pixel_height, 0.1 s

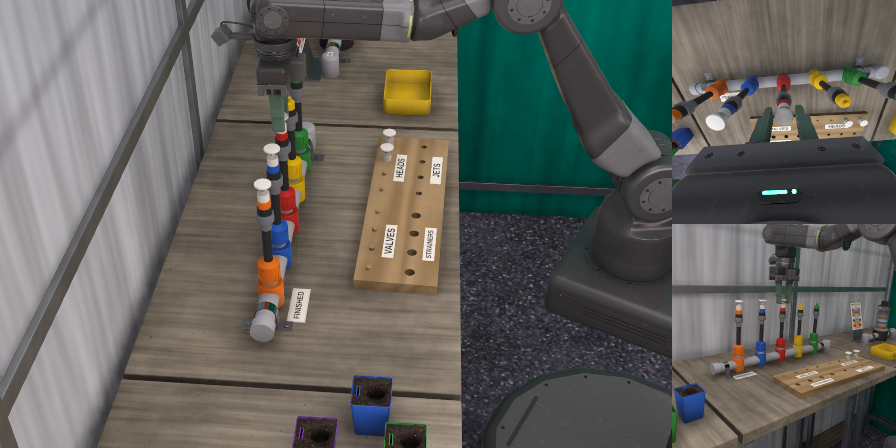R -103 819 1313, 1 100 0, 10 0 99, 32. Base. Camera 1063, -1 62 78, 100 1 0

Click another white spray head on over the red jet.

R279117243500500500509
